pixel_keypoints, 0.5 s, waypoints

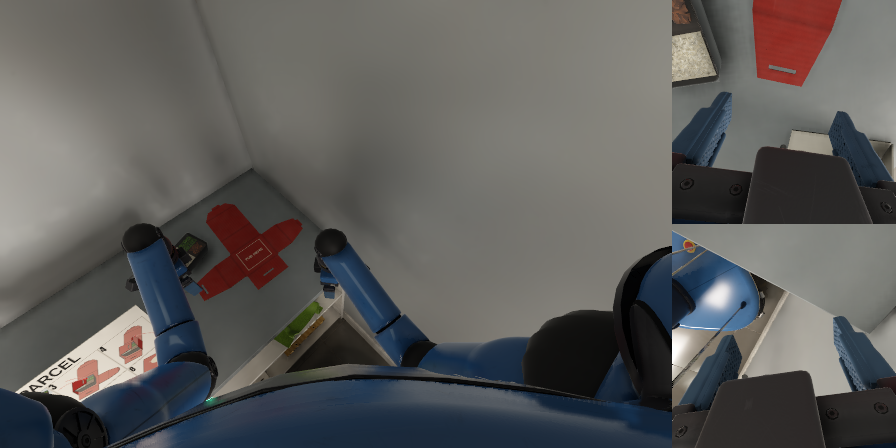R -12 166 865, 0 53 85, 11 -84 53, 89. L -429 155 831, 1 54 84, 69 61 -39, 94. Base. Camera 1757, 0 -53 -85

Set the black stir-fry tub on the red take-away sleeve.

R494556500 L343570587369612579352573575 B500500500
